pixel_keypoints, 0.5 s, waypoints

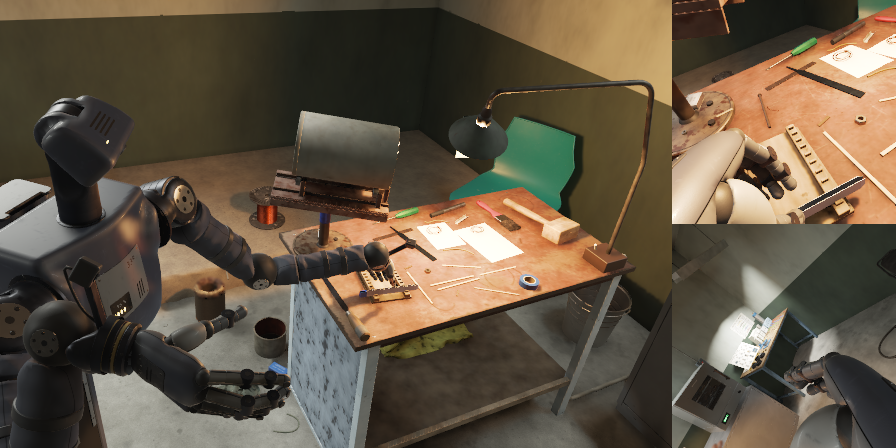R -91 144 681, 85 -14 52, 49 58 -65, 96, tips 15 -12 123, 21 106 124, 4 106 125, -13 107 122, -28 104 102. L 165 165 1751, 34 74 58, 19 54 -82, 17, tips 15 -31 124, 21 -63 126, 4 -62 125, -13 -63 122, -27 -65 109. Base. Camera 1135, 7 -84 -54

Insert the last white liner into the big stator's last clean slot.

R318724500 L543551513557600510553586514t500499500i500500500m500500500r500499500l500500500 B500500500
